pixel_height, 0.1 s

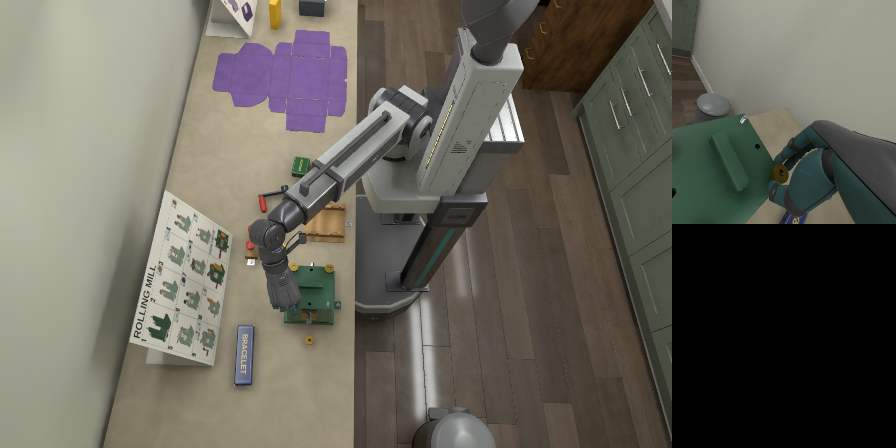R -46 1191 394, 0 100 0, 39 0 -92, 21, tips 16 29 122, 24 65 123, 6 67 123, -8 32 79, -18 32 70. Base. Camera 1370, 6 88 47, 100 -6 0

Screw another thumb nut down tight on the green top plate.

R290299179500544499483t500510497i499497499m500495499r500499496l501500497 B500500500
